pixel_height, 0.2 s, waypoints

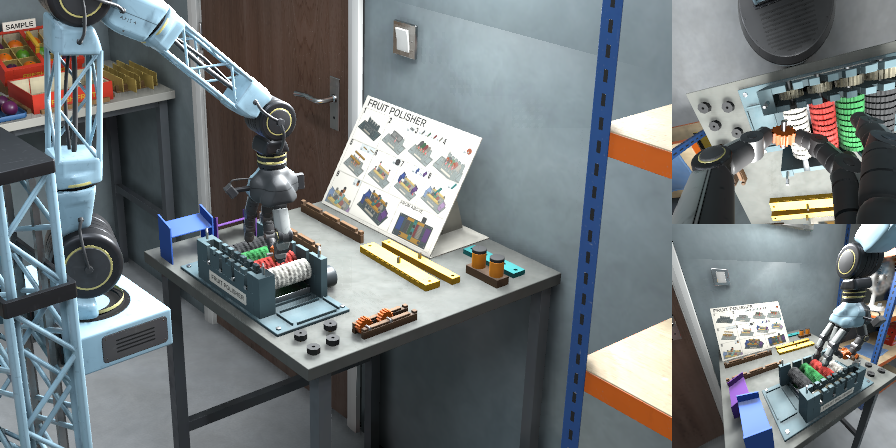R -126 961 2085, 2 100 -4, -35 5 94, 25, tips 0 -26 175, 30 95 176, 0 22 178, -30 95 176. Base. Camera 1104, 0 40 92, 100 0 0

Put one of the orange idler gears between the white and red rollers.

R257245144500479501485t500508497i500500500m500488496r500501500 B500500500
